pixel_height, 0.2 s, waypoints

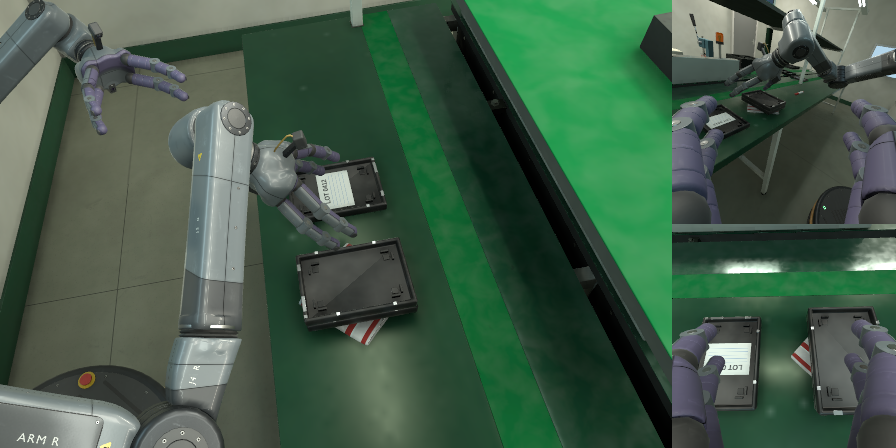R -62 726 588, 69 72 11, 16 -1 -99, 151, tips 22 -87 176, 22 88 176, -22 87 176, -22 -88 176. L -427 636 776, 69 7 -72, -71 -18 -68, 151, tips 22 88 176, 22 -88 176, -22 -88 176, -22 88 176. Camera 866, -6 81 59, 100 8 0

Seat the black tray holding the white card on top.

R326177137501499500500t500501500i500500500m500501501r500500500 L140101230
